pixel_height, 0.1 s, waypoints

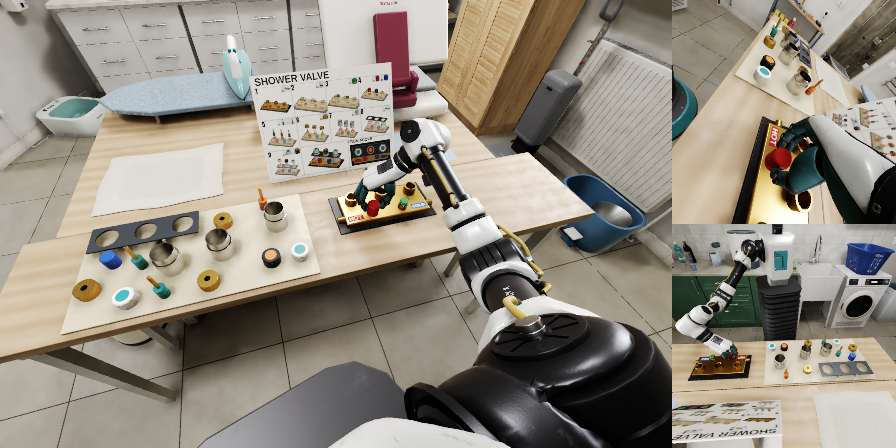R 113 569 527, 0 100 0, -100 0 -4, 30, tips 15 25 124, 24 69 126, 6 70 125, -10 40 66, -22 39 60. Base. Camera 630, 1 78 63, 100 -2 0

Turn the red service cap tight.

R373204061500510500480t502530489i498482495m499483494r500500497l501500498 B500500500
